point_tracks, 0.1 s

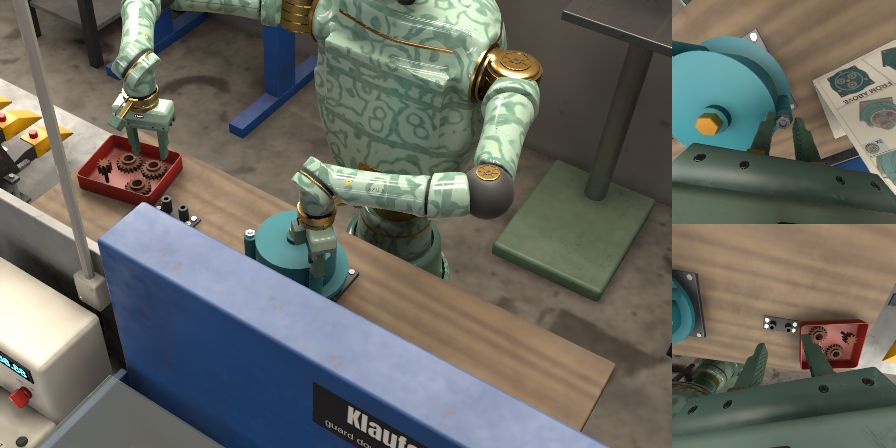R -377 -149 1804, -2 71 71, -98 -15 12, 48. L -38 76 1686, -3 71 70, 26 69 -68, 26. Base. Camera 1404, 3 -71 -71
0: (141.4, 102.1, 1.719)
1: (165.1, 151.9, 1.800)
2: (133.1, 147.1, 1.808)
10: (315.9, 218.0, 1.602)
11: (318.1, 271.9, 1.671)
12: (312.1, 254.5, 1.702)
base: (0.000, 0.000, 0.000)

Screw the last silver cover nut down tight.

0: (141.5, 102.0, 1.719)
1: (165.3, 151.8, 1.800)
2: (133.2, 147.1, 1.808)
10: (316.4, 217.8, 1.601)
11: (323.2, 269.7, 1.674)
12: (307.4, 255.9, 1.698)
